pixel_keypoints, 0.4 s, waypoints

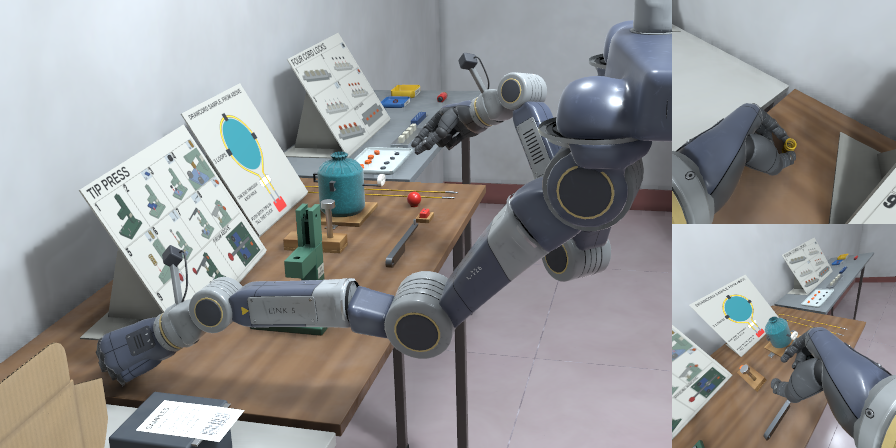R 160 -152 1910, -75 64 17, -6 -33 94, 18, tips 15 24 124, 15 70 125, 7 44 74, -10 40 66, -21 39 59. L -343 211 1553, -34 41 85, 87 -22 45, 6, tips 15 -30 124, 17 -58 126, 6 -44 66, -10 -40 58, -21 -39 52. Base. Camera 714, -6 -94 -33

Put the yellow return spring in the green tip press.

R629320500583384501580378499t500500500i500500500m500500500r500500500l500500500 L299648499292681498280687500t501485496i501514495m500499497r500500499l500499500 B500500500
